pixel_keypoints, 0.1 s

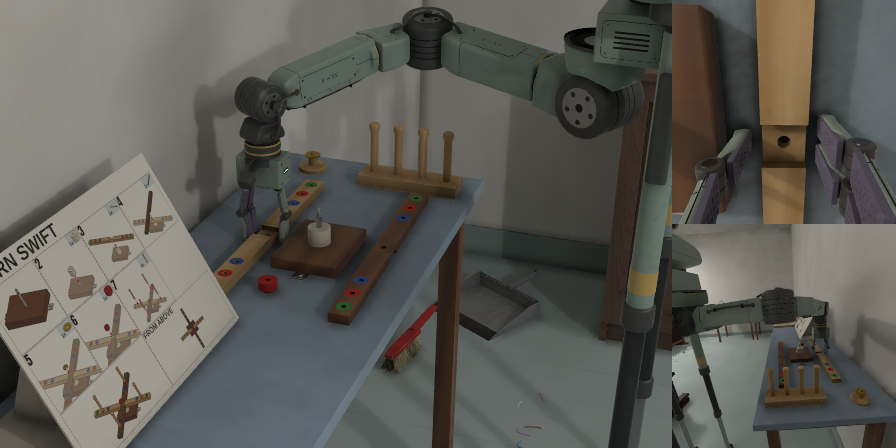R -126 9 1978, 1 90 44, -94 -15 32, 55. Base. Camera 898, -1 -90 -44

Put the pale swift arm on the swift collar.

R427415500439508503421504497 B500500500
